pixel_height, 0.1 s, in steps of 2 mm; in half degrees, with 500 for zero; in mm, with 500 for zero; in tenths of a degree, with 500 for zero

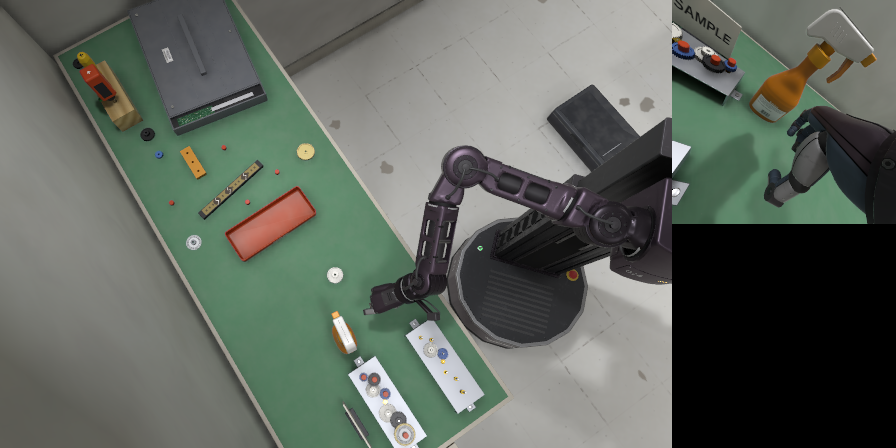R 116 1296 118, 1 100 1, -95 1 -30, 34, tips 12 7 92, 13 71 93, 5 36 62, -8 35 54, -18 33 50. Base. Camera 2234, 0 97 25, 100 0 0

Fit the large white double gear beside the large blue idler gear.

R366293467500498501501t500500500i500500500m500500499r500499500l500500500 B500500500
